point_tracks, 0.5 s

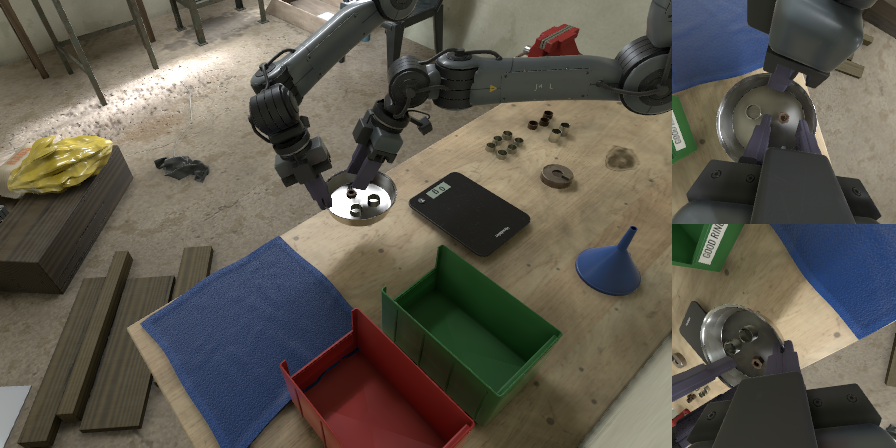R -22 -47 901, 40 71 58, -91 37 18, 3. L 43 -95 896, -38 69 61, -19 -71 68, 37. Camera 1636, -5 -69 -72
0: (296.4, 150.6, 0.832)
1: (329.0, 197.2, 0.899)
2: (318.4, 201.6, 0.903)
10: (384.3, 124.1, 0.823)
11: (353.8, 165.6, 0.916)
12: (360.3, 184.0, 0.877)

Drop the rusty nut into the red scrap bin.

0: (295.5, 150.6, 0.831)
1: (327.9, 197.3, 0.898)
2: (318.8, 201.2, 0.902)
10: (375.4, 138.4, 0.842)
11: (346.9, 177.7, 0.935)
12: (353.1, 196.2, 0.897)
